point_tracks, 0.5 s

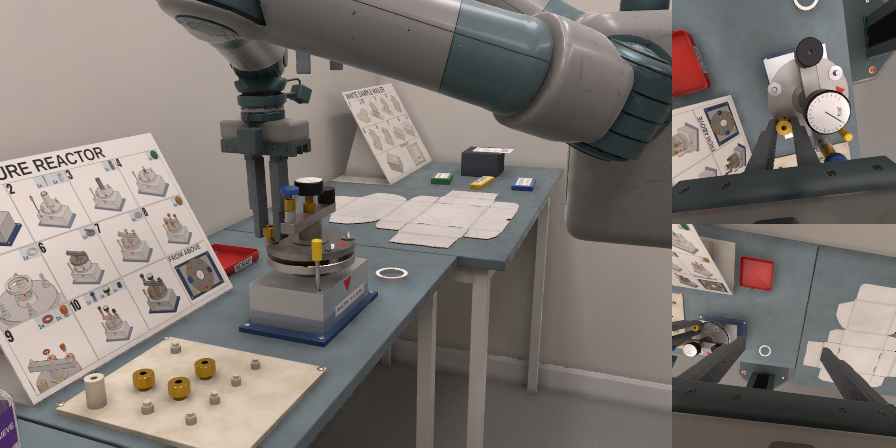R -28 -292 1229, 2 96 27, 41 -25 87, 128. L -97 9 1008, 4 96 28, 86 10 -50, 24. Base. Camera 414, -2 -96 -27
0: (318.0, -4.6, 1.197)
1: (301.3, 66.1, 1.164)
2: (336.4, 62.6, 1.293)
10: (264.7, 149.8, 0.974)
11: (282.5, 230.3, 0.997)
12: (258.6, 227.1, 1.019)
base: (0.000, 0.000, 0.000)

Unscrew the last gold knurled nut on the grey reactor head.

0: (318.0, -4.5, 1.197)
1: (301.3, 66.1, 1.164)
2: (336.4, 62.7, 1.294)
10: (263.9, 148.9, 0.975)
11: (274.7, 232.8, 0.980)
12: (266.5, 223.0, 1.035)
